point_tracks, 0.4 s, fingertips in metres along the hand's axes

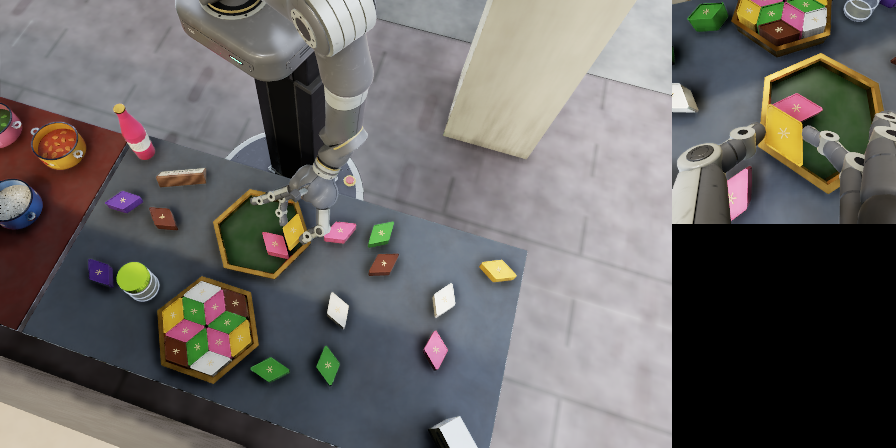R -100 8 1248, -42 72 55, -74 -63 26, 45, tips 0 -36 176, 30 115 165, 0 33 178, -30 115 165. Camera 2034, 2 -40 -92
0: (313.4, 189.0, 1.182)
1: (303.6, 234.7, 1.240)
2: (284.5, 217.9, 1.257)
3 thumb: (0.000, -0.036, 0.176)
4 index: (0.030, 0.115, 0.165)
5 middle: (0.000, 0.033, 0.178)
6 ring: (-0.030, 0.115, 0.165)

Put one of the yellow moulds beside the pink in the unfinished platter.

0: (313.4, 190.9, 1.189)
1: (301.3, 234.4, 1.247)
2: (286.8, 221.5, 1.261)
3 thumb: (0.000, -0.034, 0.175)
4 index: (0.030, 0.120, 0.161)
5 middle: (0.000, 0.030, 0.177)
6 ring: (-0.030, 0.120, 0.161)
